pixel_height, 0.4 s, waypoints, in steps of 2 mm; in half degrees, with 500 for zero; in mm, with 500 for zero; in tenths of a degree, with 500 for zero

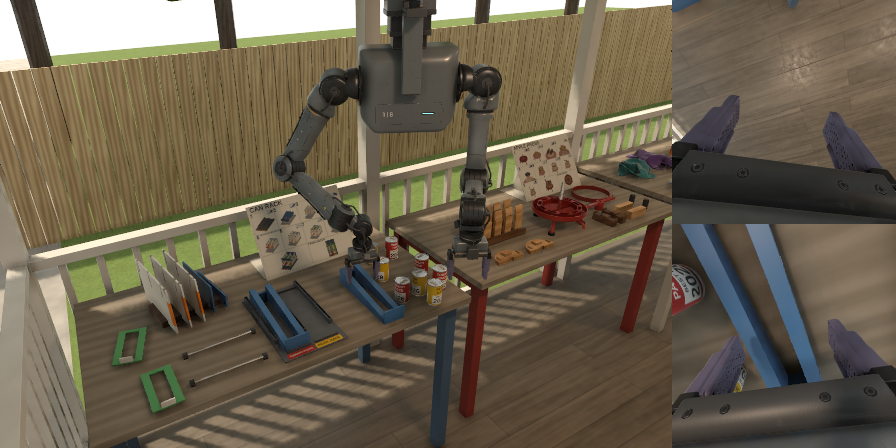R 60 985 1540, -1 100 -1, -95 -1 -31, 94. L 371 830 1295, 0 100 0, 100 0 -1, 94. Base. Camera 1872, -2 44 90, 100 4 0

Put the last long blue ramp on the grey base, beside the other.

R366276440500480499500 L466273521500500500500 B500500500
